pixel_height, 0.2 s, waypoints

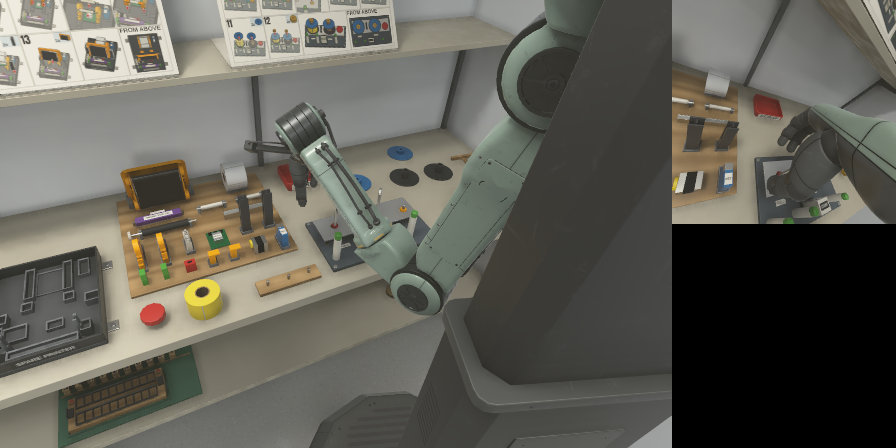R -36 580 763, 1 100 2, 16 -2 99, 52, tips 19 21 149, 31 92 150, 8 92 150, -13 48 80. Base. Camera 747, 4 67 75, 100 -6 0

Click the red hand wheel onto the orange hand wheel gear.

R286199158499484501501t500500500r500500500 B500500500
